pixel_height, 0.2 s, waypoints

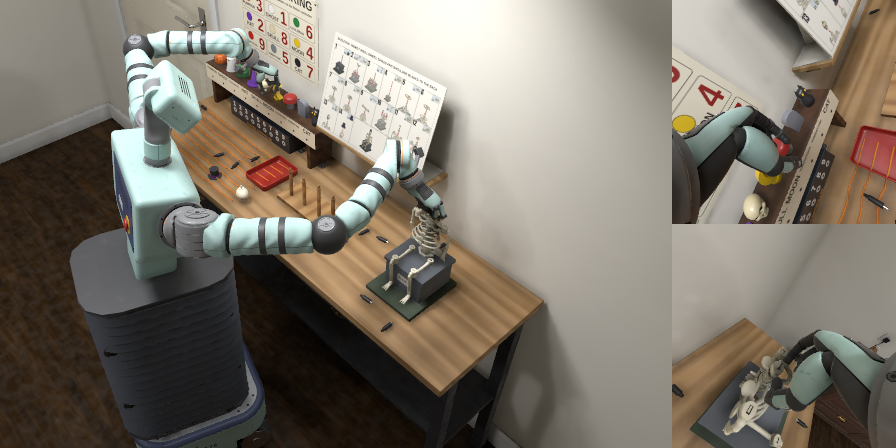R 261 1160 1279, 13 98 17, 68 4 -73, 14, tips 15 21 91, 15 56 91, 5 38 54. L -205 1142 1854, 0 100 0, -97 0 -25, 12, tips 12 -22 105, 13 -57 105, 6 -36 63. Base. Camera 1409, 1 68 73, 100 -1 0

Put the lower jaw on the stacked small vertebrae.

R430216243499500501486t500504498i501495498m500499500 L268090266500500500499t500500500i500501501m500500500 B500501500
